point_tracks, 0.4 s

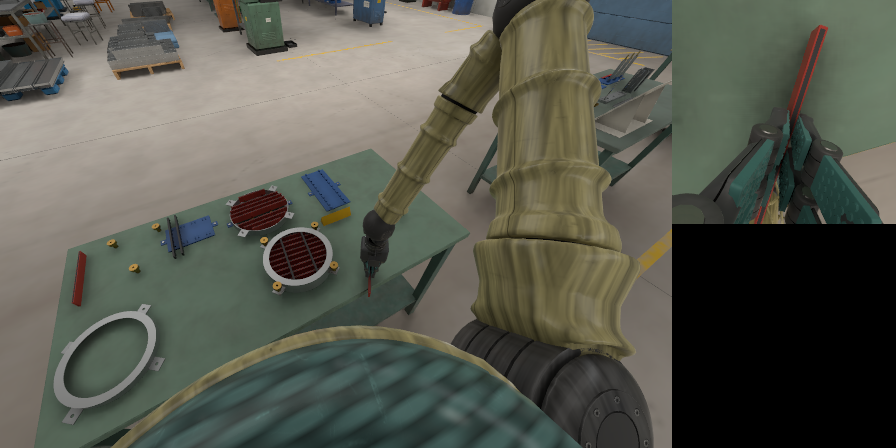R 117 153 845, 1 65 76, 100 7 -7, 5. Base. Camera 775, 0 -65 -76
0: (373.3, 247.5, 0.754)
1: (365.6, 267.5, 0.846)
2: (373.1, 268.1, 0.844)
base: (0.000, 0.000, 0.000)

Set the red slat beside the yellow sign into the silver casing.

0: (372.1, 241.5, 0.743)
1: (365.3, 262.5, 0.835)
2: (371.2, 263.0, 0.833)
